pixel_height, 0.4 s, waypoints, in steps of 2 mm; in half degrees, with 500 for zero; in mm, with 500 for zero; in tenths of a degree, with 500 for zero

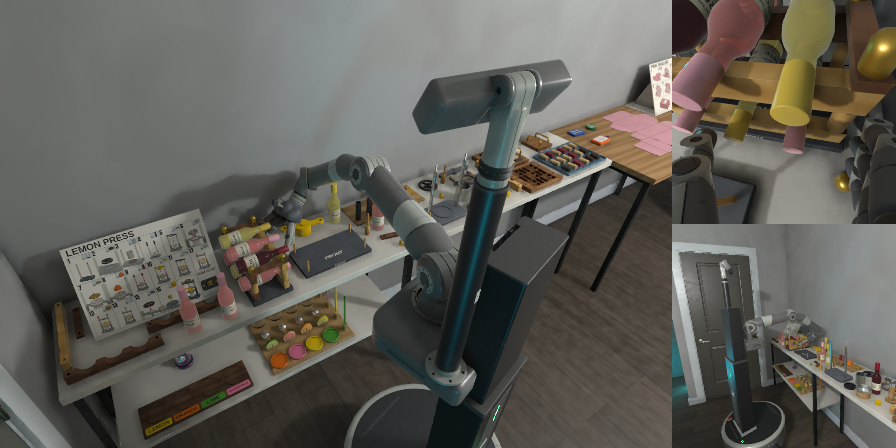R -254 1046 1221, -50 66 -55, -66 12 74, 152, tips 0 -92 176, 30 90 178, 0 90 178, -30 91 178. Base. Camera 1906, -1 62 79, 100 1 0

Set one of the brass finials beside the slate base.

R272243430499516499500t500500500i500500500m500500500r500499500
